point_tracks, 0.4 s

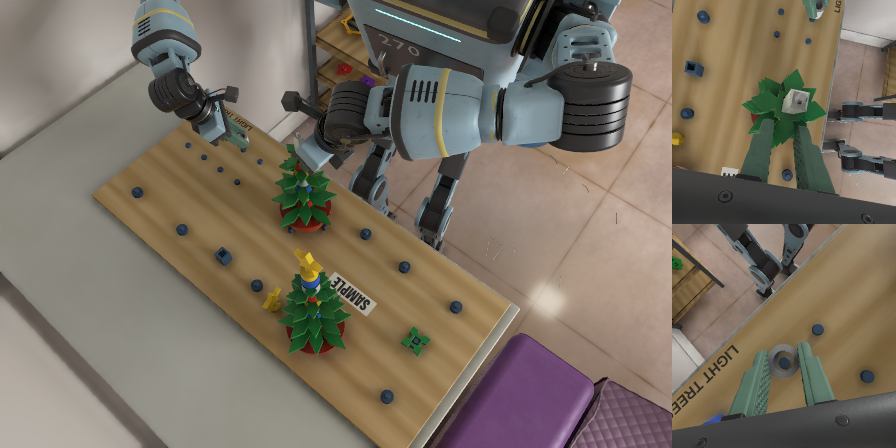R -217 -198 1204, 48 30 82, 29 83 -48, 27. L -44 -115 955, -32 21 92, 66 -64 38, 20. Base. Camera 1007, -1 -50 -86
0: (203.3, 111.0, 1.105)
1: (237.5, 128.4, 1.215)
2: (241.8, 143.8, 1.193)
10: (331.4, 134.8, 0.845)
11: (318.2, 152.7, 0.963)
12: (302.9, 166.1, 0.948)
base: (0.000, 0.000, 0.000)

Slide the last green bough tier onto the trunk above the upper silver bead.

0: (207.6, 92.1, 1.030)
1: (247.0, 119.7, 1.130)
2: (246.2, 132.7, 1.112)
10: (331.9, 136.1, 0.847)
11: (321.0, 151.7, 0.968)
12: (301.0, 169.3, 0.948)
